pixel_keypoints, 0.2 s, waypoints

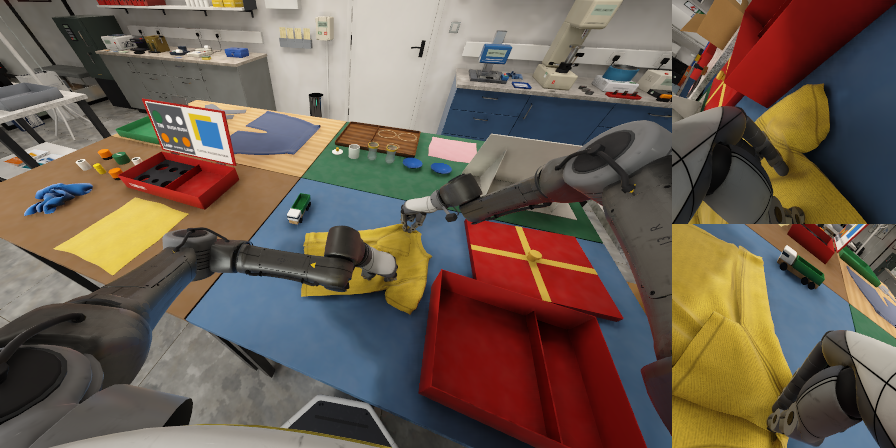R 262 17 818, 0 70 72, -90 -32 31, 0, tips 17 42 135, 18 57 136, 7 48 68, -11 46 60. L 128 167 686, 3 49 87, -100 -4 6, 21, tips 14 -25 134, 16 -77 136, 7 -47 80, -11 -43 71. Base. Head 9 46. Camera 626, 0 -69 -72

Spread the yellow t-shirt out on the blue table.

R578468501573507501567504501t503521492i504479491m500500500r500500500 L547561504532580503548581503t500500500i500500499m500500500r500500499 B500500500 E500500
